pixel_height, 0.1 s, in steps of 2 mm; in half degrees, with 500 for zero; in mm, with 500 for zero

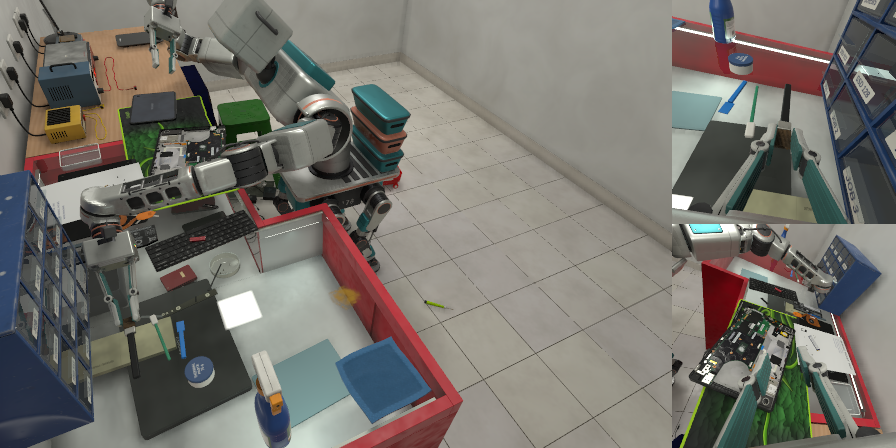R -534 546 1322, 15 54 -83, -69 -54 -48, 40. L -430 770 526, 36 50 -79, -91 0 -41, 21. Camera 1595, 2 68 73, 100 -3 0

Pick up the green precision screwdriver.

R163064524 L125313415500500500494
